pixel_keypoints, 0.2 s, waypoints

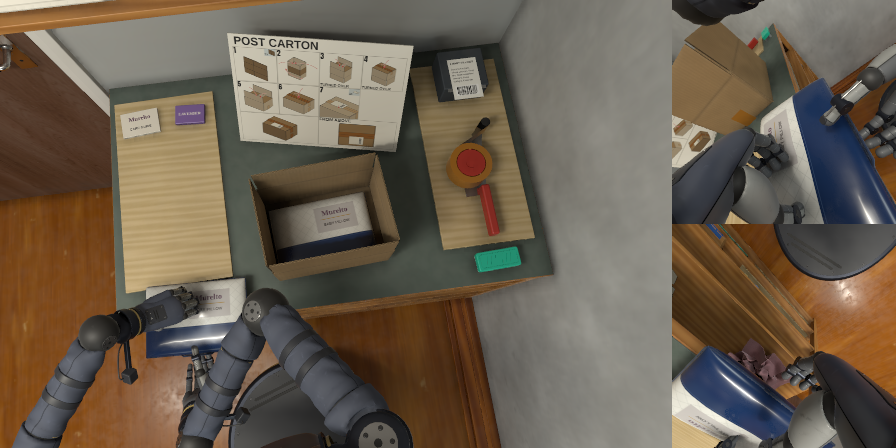R -323 312 1162, -28 -88 39, 4 39 92, 78, tips 15 0 125, 21 94 126, 4 93 125, -13 94 122, -27 91 108. L -374 212 1157, -6 9 99, -94 34 -9, 50, tips 16 -14 124, 21 -81 125, 4 -77 125, -12 -74 122, -28 -76 109. Base. Camera 2034, 0 -23 -97

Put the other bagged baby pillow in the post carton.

R373755504358674504370684504t500500500i500500500m500500500r500500500l499503498 L329639501330638501356624500t500499500i500501500m500498500r500499500l500500500
